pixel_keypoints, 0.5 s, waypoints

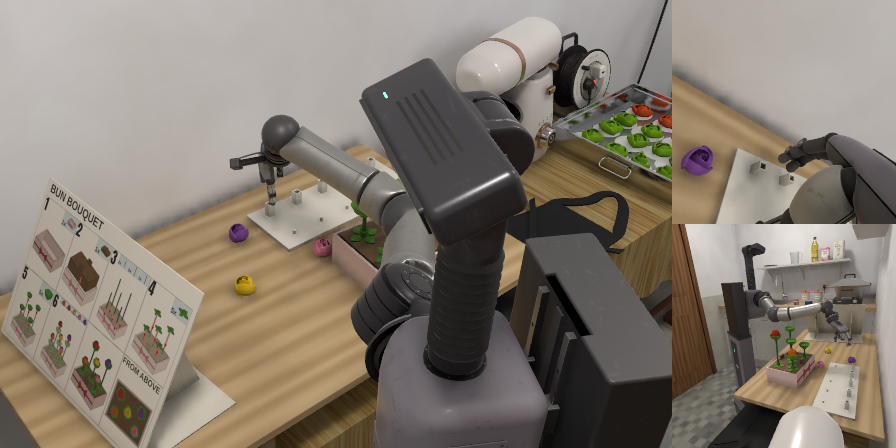R -132 -71 1629, -2 80 59, -21 -58 78, 67, tips 13 0 105, 19 79 106, 5 79 106, -9 34 55. Base. Camera 1167, 2 -80 -59

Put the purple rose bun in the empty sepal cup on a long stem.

R397411530403501531397468527t500499500i500500500m500500500r500500500 B500500500
